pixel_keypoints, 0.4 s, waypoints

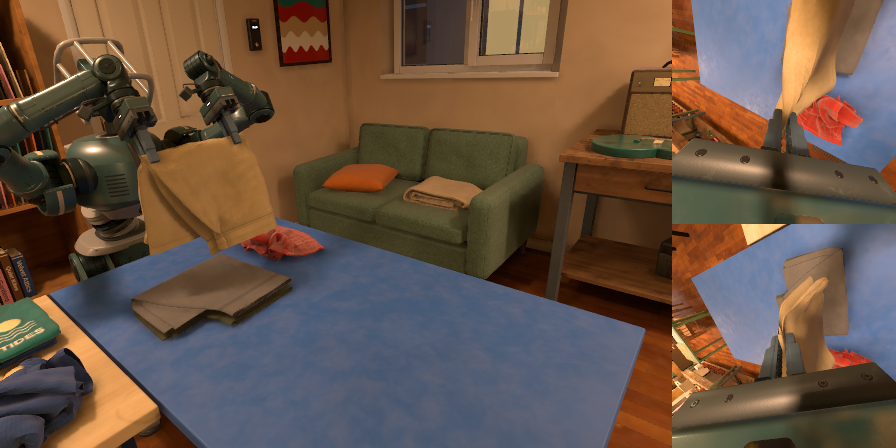R -404 -143 933, 43 90 1, -62 28 73, 7. L -258 -213 1083, 43 90 1, -61 29 74, 7. Base. Camera 1311, -6 -93 -37

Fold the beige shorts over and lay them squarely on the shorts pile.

R293328500318399503315404497 L378311500397377498400372503
